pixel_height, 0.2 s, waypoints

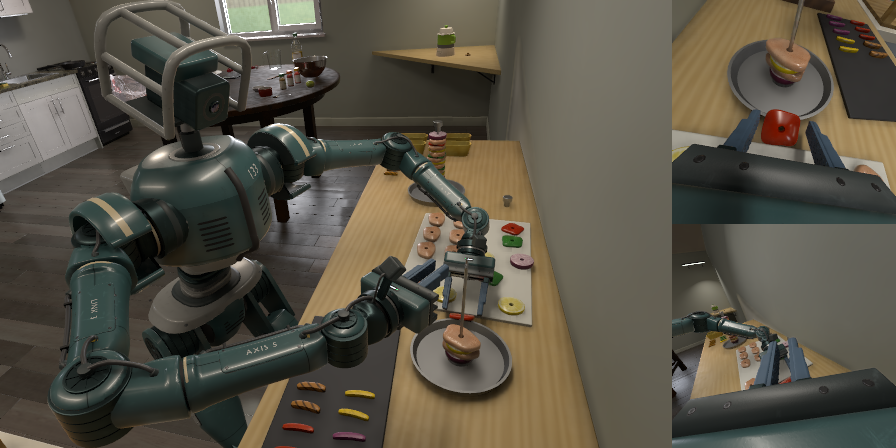R 125 421 561, 72 3 69, 69 1 -72, 14. L 228 662 738, -30 61 -73, -93 0 38, 64. Base. Camera 704, -4 50 87, 100 9 0

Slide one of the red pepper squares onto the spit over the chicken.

R435269283 L461312025500502500497 B500500500
